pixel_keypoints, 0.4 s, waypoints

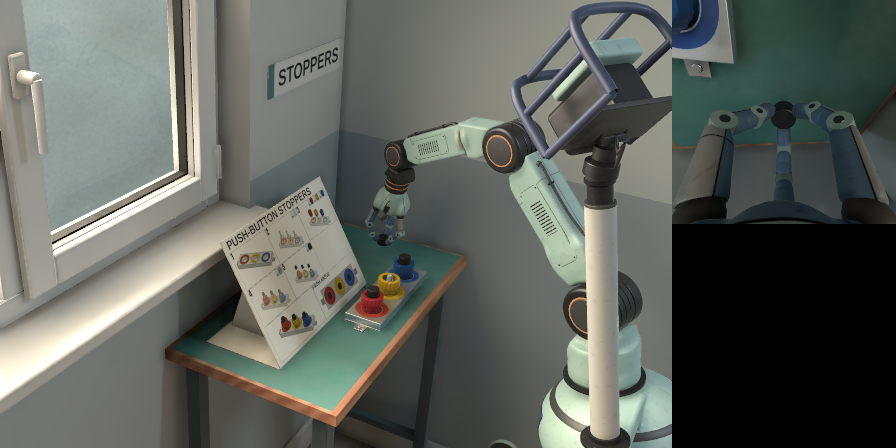R 127 32 2056, -16 82 55, -62 -52 59, 24, tips 0 -20 147, 17 10 147, -18 10 146. Base. Camera 997, 5 -89 -44

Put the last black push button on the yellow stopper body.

R562475426554540431546530427t500509497i488493495m511494495 B500500500
